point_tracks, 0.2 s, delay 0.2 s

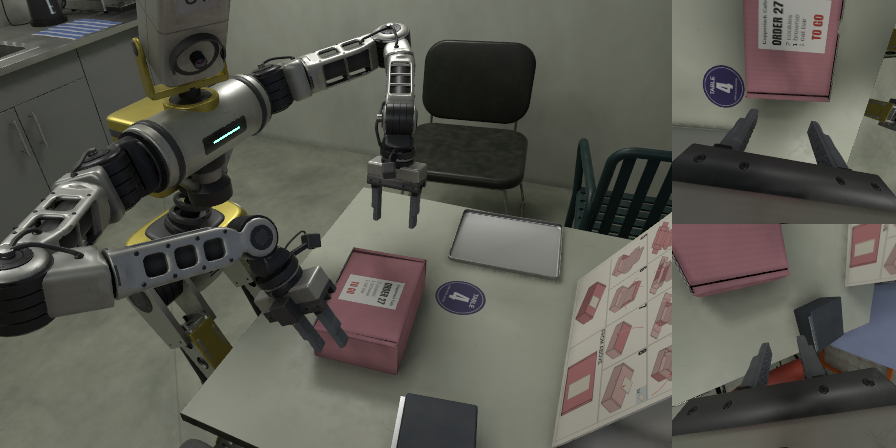R -11 181 805, 52 78 35, 79 -28 -55, 36. L 122 -13 1079, 1 90 43, -87 -21 45, 70. Base. Camera 1521, -6 -82 -58
0: (284.8, 282.2, 0.763)
1: (313.9, 341.9, 0.821)
2: (342.1, 336.2, 0.790)
10: (396.3, 161.8, 1.027)
11: (374.3, 212.4, 1.099)
12: (413.8, 221.3, 1.058)
base: (0.000, 0.000, 0.000)

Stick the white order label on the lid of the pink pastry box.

0: (284.8, 282.2, 0.764)
1: (313.9, 342.0, 0.821)
2: (342.1, 336.2, 0.790)
10: (407.4, 141.0, 1.072)
11: (384.7, 191.9, 1.139)
12: (421.6, 200.5, 1.092)
